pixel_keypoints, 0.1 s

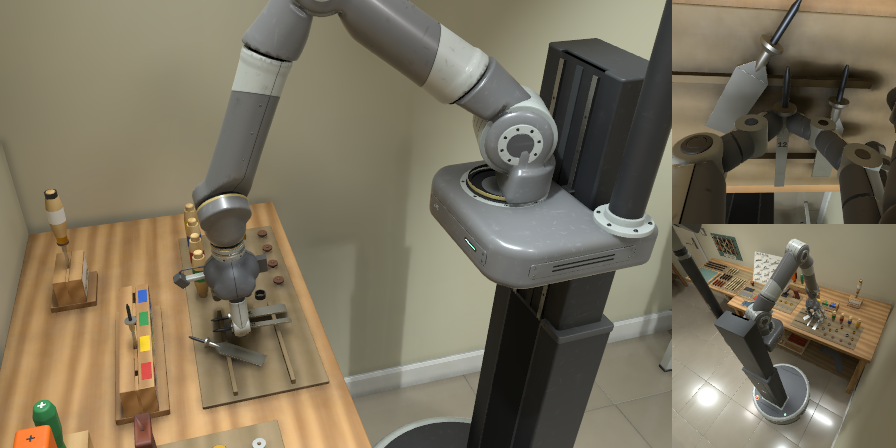R -187 192 1226, 2 81 59, -28 -56 78, 2, tips 0 -13 174, 30 99 175, 0 12 177, -30 95 176. Base. Camera 1721, 1 -84 -54

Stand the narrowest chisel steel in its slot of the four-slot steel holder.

R393566485397644486396636483t500533479i500499501m500449462r500499500 B500500500
